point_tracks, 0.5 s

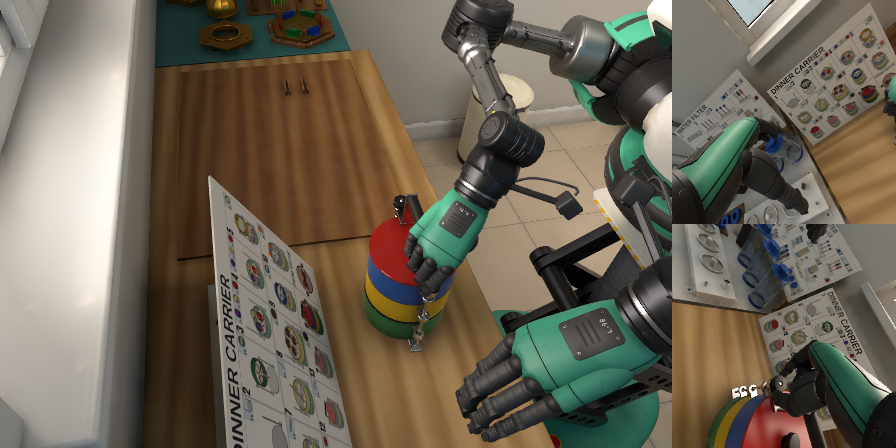R 137 80 760, -16 59 79, -59 59 -55, 10, tips 15 29 124, 15 65 126, 7 44 70, -9 40 63, -22 39 57. L 183 158 520, -2 67 74, 98 -12 14, 96, tips 15 12 123, 21 -106 124, 4 -106 125, -13 -107 122, -28 -104 102. Base. Camera 802, 2 -67 -74
0: (461.1, 230.2, 0.665)
1: (437.1, 272.6, 0.769)
2: (426.7, 286.3, 0.752)
3: (0.015, 0.029, 0.124)
4: (0.015, 0.065, 0.126)
5: (0.007, 0.044, 0.070)
6: (-0.009, 0.040, 0.063)
7: (-0.022, 0.039, 0.057)
10: (566.5, 319.7, 0.431)
11: (579.3, 377.0, 0.528)
12: (467.2, 396.2, 0.512)
13: (0.015, 0.012, 0.123)
14: (0.021, -0.106, 0.124)
15: (0.004, -0.106, 0.125)
16: (-0.013, -0.107, 0.122)
17: (-0.028, -0.104, 0.102)
base: (0.000, 0.000, 0.000)

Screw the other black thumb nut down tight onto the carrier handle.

0: (461.5, 230.1, 0.665)
1: (438.1, 271.8, 0.769)
2: (426.4, 287.1, 0.750)
3: (0.002, 0.028, 0.125)
4: (0.028, 0.065, 0.126)
6: (-0.009, 0.040, 0.062)
7: (-0.021, 0.039, 0.057)
10: (567.0, 319.5, 0.431)
11: (579.6, 376.9, 0.528)
12: (467.5, 396.0, 0.512)
